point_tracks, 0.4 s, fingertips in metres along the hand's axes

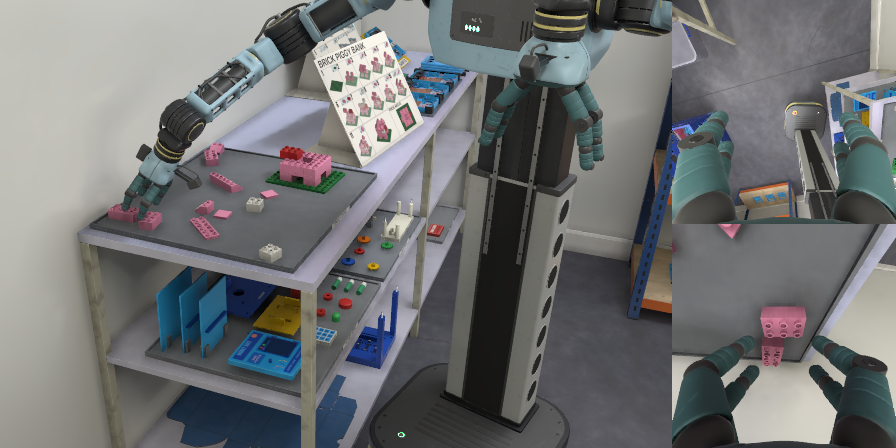R -414 -46 1543, -50 71 49, -22 44 -87, 58, tips 19 -37 131, 19 37 131, -19 37 131, -19 -37 131. L 258 -102 913, -2 89 45, -81 -28 51, 112, tips 19 66 131, 19 -66 131, -19 -66 131, -19 66 131. Base. Camera 728, 2 -89 -45
0: (163.0, 158.7, 1.485)
1: (149.2, 193.9, 1.577)
2: (132.8, 209.0, 1.509)
3 thumb: (0.019, -0.037, 0.131)
4 index: (0.019, 0.037, 0.131)
5 middle: (-0.019, 0.037, 0.131)
6 ring: (-0.019, -0.037, 0.131)
10: (554.5, 47.0, 0.858)
11: (491.3, 131.0, 0.947)
12: (591.3, 154.2, 0.879)
13 thumb: (0.019, 0.066, 0.131)
14 index: (0.019, -0.066, 0.131)
15 middle: (-0.019, -0.066, 0.131)
16 ring: (-0.019, 0.066, 0.131)
base: (0.000, 0.000, 0.000)

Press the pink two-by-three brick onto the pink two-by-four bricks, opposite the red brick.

0: (163.9, 168.4, 1.495)
1: (150.0, 203.1, 1.587)
2: (133.7, 218.3, 1.519)
10: (554.3, 47.1, 0.858)
11: (491.2, 131.1, 0.947)
12: (591.2, 154.2, 0.879)
